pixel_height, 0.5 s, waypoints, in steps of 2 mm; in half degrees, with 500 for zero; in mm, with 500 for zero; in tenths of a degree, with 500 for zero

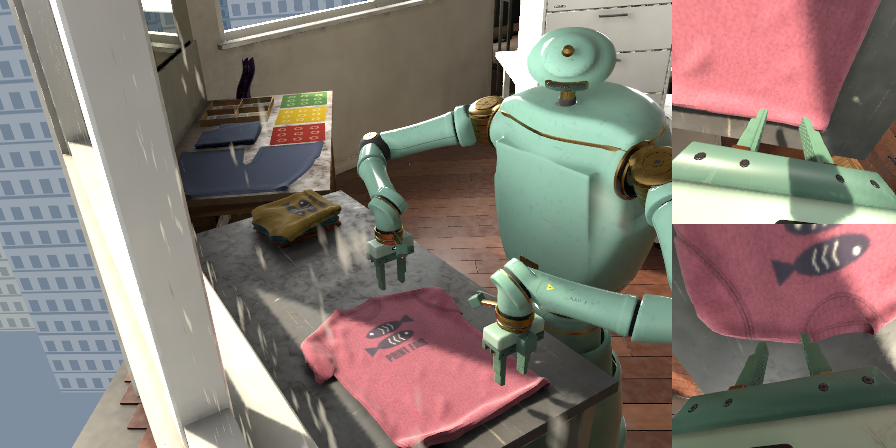R 73 816 1221, 0 100 -1, -88 0 -48, 46. L 278 817 873, 1 100 -1, 88 0 47, 46. Base. Camera 1676, -4 47 88, 100 8 0

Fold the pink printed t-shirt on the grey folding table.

R394293409500501500500 L511388409500500500500 B500500500
